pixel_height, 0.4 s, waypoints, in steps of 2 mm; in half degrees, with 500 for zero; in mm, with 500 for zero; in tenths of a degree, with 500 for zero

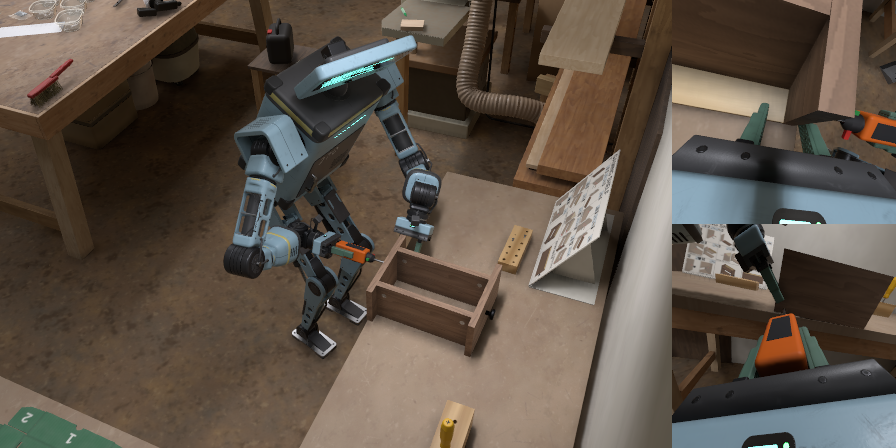R -22 1523 1513, 89 -2 -46, -43 -42 -80, 42. L 143 1495 1448, -28 79 -54, -89 -1 45, 42. Base. Camera 2312, -3 68 73, 100 5 0

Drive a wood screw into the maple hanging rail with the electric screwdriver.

R352251395500501498490 L407258409499498499458 B500500500
